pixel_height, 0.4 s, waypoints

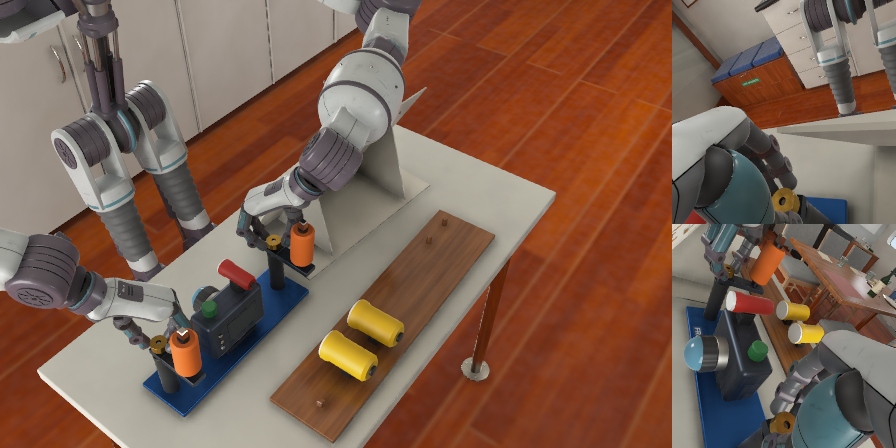R -305 927 668, 0 100 0, 98 0 18, 21, tips 26 36 153, 34 76 154, 8 79 154. L -125 926 908, 0 100 0, 100 0 -8, 23, tips 22 -35 153, 33 -77 153, 8 -79 154. Base. Camera 1080, 0 70 71, 100 0 0

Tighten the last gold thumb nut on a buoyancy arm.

R157340153500465500506t499497499i500504499m500503499 L272237153500465500503t500501500i500499500m500499500 B500500500
